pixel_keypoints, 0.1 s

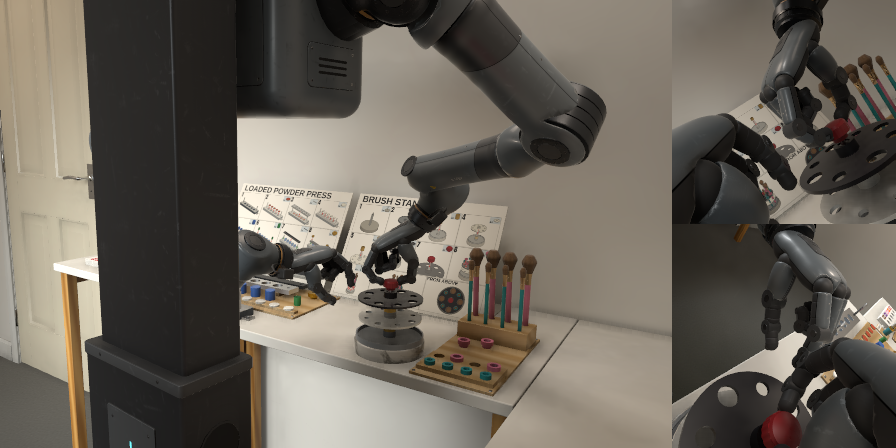R 110 122 1142, 1 98 19, -96 -4 26, 13, tips 17 26 108, 26 65 109, 6 45 63, -14 43 56. L 6 132 1148, 50 75 43, -61 66 -44, 21, tips 17 -21 123, 26 -72 124, 6 -44 75, -13 -40 67. Base. Camera 1250, 1 -99 -17

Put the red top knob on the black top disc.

R554502501557590498549588502t502505498i499494498m500499501r500500500 L471531500497604501507586499t500501500i500499500m500500499r500500500 B500500500
